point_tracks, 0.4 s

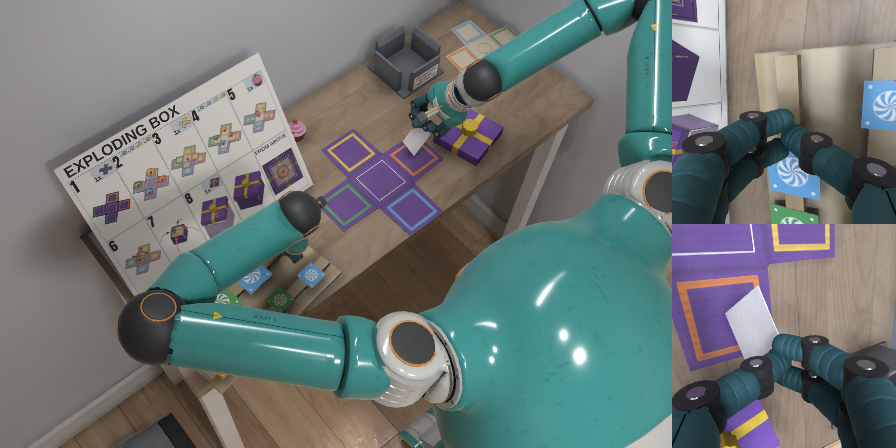R 174 -209 1479, -36 17 92, -53 -85 -5, 0, tips 0 -4 144, 12 1 144, -12 0 144. L -104 34 1341, -19 21 96, 61 79 -5, 0, tips 0 7 145, 12 -2 146, -12 -3 146. Base. Camera 2021, 0 -52 -85
0: (449.8, 101.1, 1.369)
1: (422.8, 124.6, 1.480)
2: (417.7, 116.2, 1.479)
3: (0.000, -0.004, 0.144)
4: (0.012, 0.001, 0.144)
5: (-0.012, 0.000, 0.144)
10: (287.1, 228.3, 1.226)
11: (282.0, 245.8, 1.340)
12: (275.4, 237.2, 1.341)
13: (0.000, 0.007, 0.145)
14: (0.012, -0.002, 0.146)
15: (-0.012, -0.003, 0.146)
base: (0.000, 0.000, 0.000)

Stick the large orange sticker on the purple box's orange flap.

0: (459.2, 108.8, 1.378)
1: (423.2, 126.5, 1.483)
2: (419.1, 117.6, 1.480)
3: (0.000, 0.021, 0.126)
4: (0.012, -0.017, 0.135)
5: (-0.012, -0.017, 0.134)
10: (312.9, 200.7, 1.254)
11: (312.4, 217.6, 1.371)
12: (306.9, 208.7, 1.373)
14: (0.012, -0.001, 0.146)
